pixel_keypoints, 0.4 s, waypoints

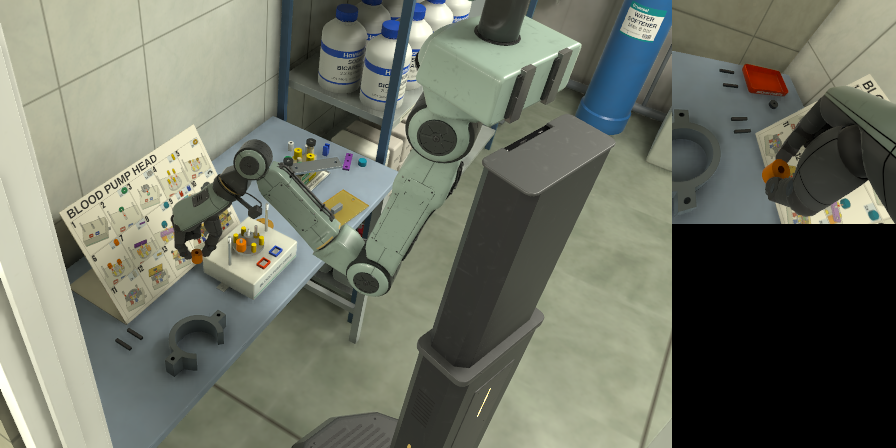R -309 61 1450, -12 73 67, -96 10 -27, 9, tips 19 36 148, 21 74 150, 9 54 76, -14 52 67. Base. Camera 1257, 10 -73 -68

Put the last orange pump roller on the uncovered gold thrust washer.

R401421562405480558397481560t502512497i502489496m500500500r500500500
